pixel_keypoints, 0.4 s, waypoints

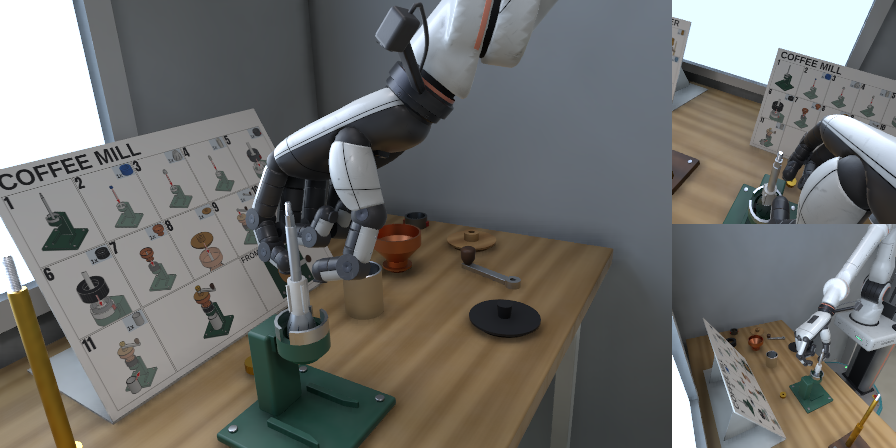R -31 53 524, -15 99 5, -80 -15 58, 11, tips 25 44 155, 25 90 157, 9 62 105, -14 57 94, -30 56 85. Base. Camera 1168, -8 -93 -35

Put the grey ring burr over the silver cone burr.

R522366585512541578481523609t497485506i498514505m500500500r500501500l501500499 B500500500
